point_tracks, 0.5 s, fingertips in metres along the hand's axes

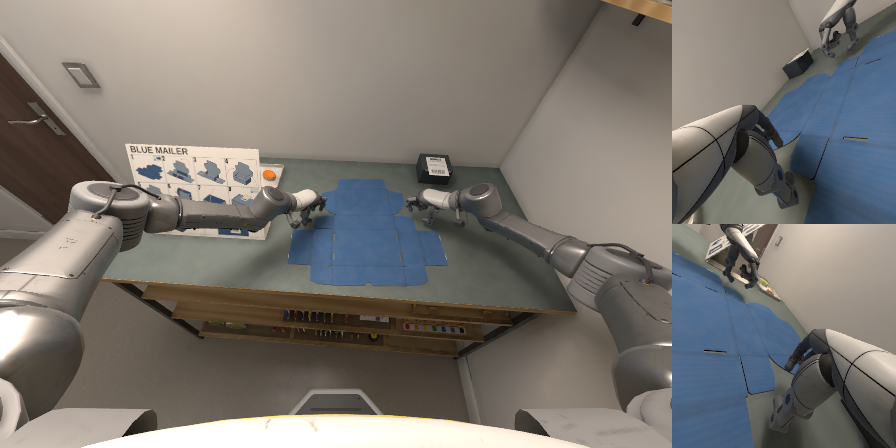R 289 -32 892, -19 48 85, -73 -65 21, 26, tips 15 21 123, 17 78 123, 7 47 79, -11 44 71. L -72 -31 892, 16 47 87, -65 71 -27, 25, tips 15 -21 123, 17 -78 123, 7 -47 79, -11 -43 71. Base. Head 0 50. Camera 700, 0 -63 -77
0: (432.8, 194.8, 0.789)
1: (420.3, 218.3, 0.887)
2: (410.2, 210.1, 0.897)
3 thumb: (0.015, 0.021, 0.123)
4 index: (0.017, 0.078, 0.123)
5 middle: (0.007, 0.047, 0.079)
6 ring: (-0.011, 0.044, 0.071)
10: (306.4, 195.3, 0.787)
11: (310.7, 218.7, 0.885)
12: (319.2, 209.8, 0.898)
13 thumb: (0.015, -0.021, 0.123)
14 index: (0.017, -0.078, 0.123)
15 middle: (0.007, -0.047, 0.079)
16 ring: (-0.011, -0.043, 0.071)
base: (0.000, 0.000, 0.000)
head: (0.000, 0.880)

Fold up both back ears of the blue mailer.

0: (427.4, 196.2, 0.806)
1: (416.0, 219.9, 0.902)
2: (404.0, 214.1, 0.904)
3 thumb: (0.015, 0.020, 0.123)
4 index: (0.016, 0.081, 0.124)
5 middle: (0.007, 0.048, 0.080)
6 ring: (-0.011, 0.043, 0.071)
10: (306.4, 198.2, 0.800)
11: (311.0, 221.5, 0.897)
12: (322.1, 214.4, 0.903)
13 thumb: (0.014, -0.021, 0.123)
14 index: (0.016, -0.081, 0.123)
15 middle: (0.007, -0.047, 0.080)
16 ring: (-0.011, -0.044, 0.071)
base: (0.000, 0.000, 0.001)
